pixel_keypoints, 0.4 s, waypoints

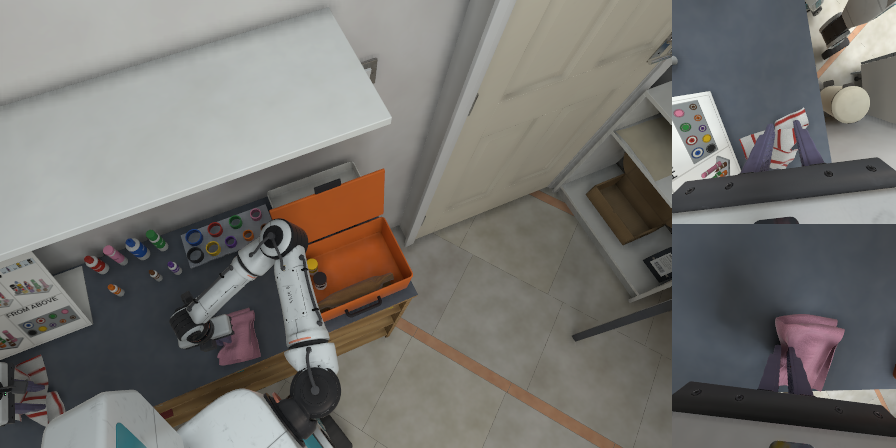R -314 325 1241, 10 38 92, 95 -31 3, 12. L -732 427 1083, 1 40 92, 30 87 -39, 35. Base. Camera 1281, -1 -40 -91

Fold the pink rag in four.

R373659489384670490391667490 L169754500 B500500500
